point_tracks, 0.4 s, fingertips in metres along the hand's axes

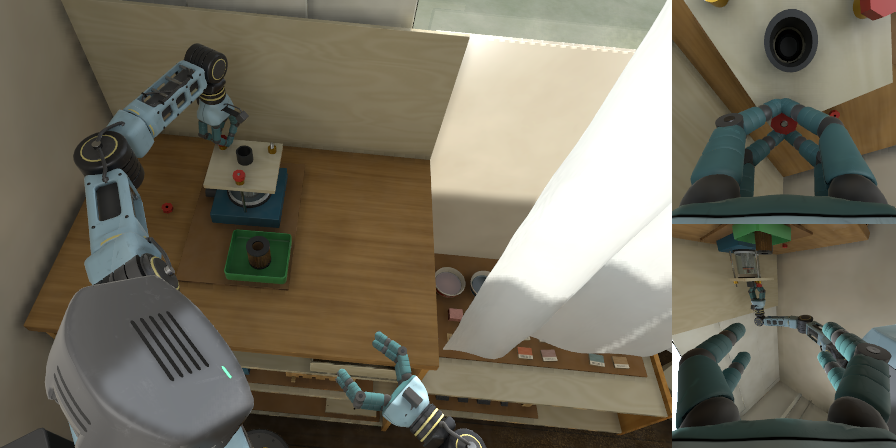R 48 246 845, -71 -60 37, -70 56 -44, 80, tips 19 -48 131, 19 48 131, -19 48 131, -19 -48 131. L -284 -211 1160, -6 56 82, -51 69 -51, 0, tips 19 1 129, 19 -7 130, -19 -5 130, -19 7 130. Base. Camera 1052, 5 -56 -82
0: (412.6, 408.6, 0.801)
1: (379.6, 340.5, 0.867)
2: (342.1, 378.7, 0.823)
3 thumb: (0.019, -0.048, 0.131)
4 index: (0.019, 0.048, 0.131)
5 middle: (-0.019, 0.048, 0.131)
6 ring: (-0.019, -0.048, 0.131)
10: (212.8, 100.2, 1.061)
11: (218.0, 140.4, 1.155)
12: (223.1, 135.6, 1.165)
13 thumb: (0.019, 0.001, 0.129)
14 index: (0.019, -0.007, 0.130)
15 middle: (-0.019, -0.005, 0.130)
16 ring: (-0.019, 0.007, 0.130)
base: (0.000, 0.000, 0.000)

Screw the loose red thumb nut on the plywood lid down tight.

0: (412.7, 408.8, 0.801)
1: (379.6, 340.7, 0.866)
2: (342.2, 378.9, 0.823)
4 index: (0.019, 0.049, 0.131)
6 ring: (-0.019, -0.049, 0.131)
10: (213.0, 100.2, 1.060)
11: (216.7, 137.7, 1.159)
12: (224.8, 138.1, 1.159)
13 thumb: (0.018, -0.015, 0.119)
14 index: (0.019, 0.020, 0.113)
15 middle: (-0.019, 0.022, 0.111)
16 ring: (-0.019, -0.021, 0.112)
